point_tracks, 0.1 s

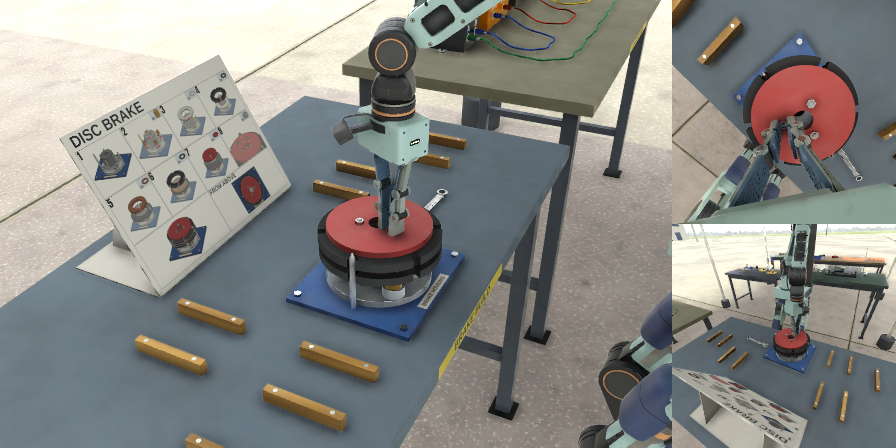R 87 -8 1167, 2 85 53, -60 -41 68, 12. Base. Camera 758, -3 -84 -53
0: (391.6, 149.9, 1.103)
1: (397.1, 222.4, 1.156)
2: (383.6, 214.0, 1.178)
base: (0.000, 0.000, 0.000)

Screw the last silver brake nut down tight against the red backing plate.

0: (391.5, 149.4, 1.102)
1: (391.7, 222.4, 1.154)
2: (387.5, 212.6, 1.179)
